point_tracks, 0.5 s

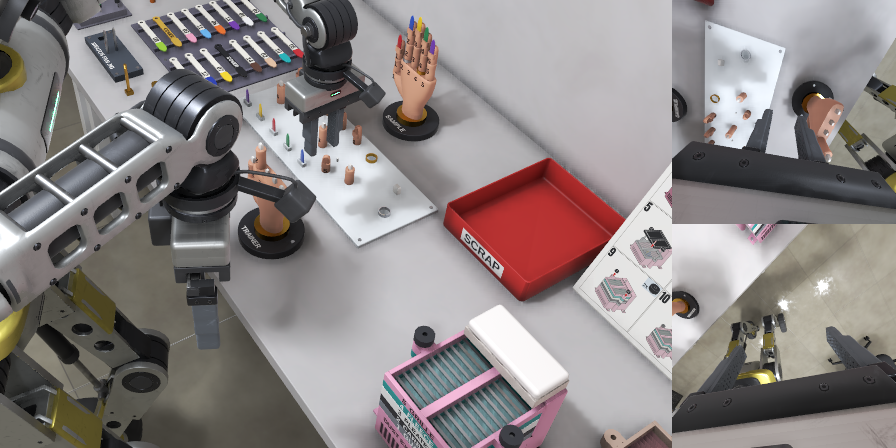R -123 61 766, -6 69 72, 10 72 -68, 110. L -22 -126 1210, -6 69 72, -80 40 -46, 32. Base. Camera 1758, 6 -69 -72
0: (199.6, 197.4, 0.679)
1: (208.5, 236.5, 0.810)
2: (207.2, 340.8, 0.721)
10: (325.1, 76.2, 1.124)
11: (307.1, 146.9, 1.198)
12: (334.2, 135.1, 1.222)
base: (0.000, 0.000, 0.000)

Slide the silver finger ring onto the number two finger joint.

0: (199.7, 197.6, 0.680)
1: (208.5, 236.7, 0.811)
2: (207.2, 341.0, 0.722)
10: (374.5, 124.2, 1.200)
11: (354.4, 187.8, 1.275)
12: (381.6, 176.0, 1.298)
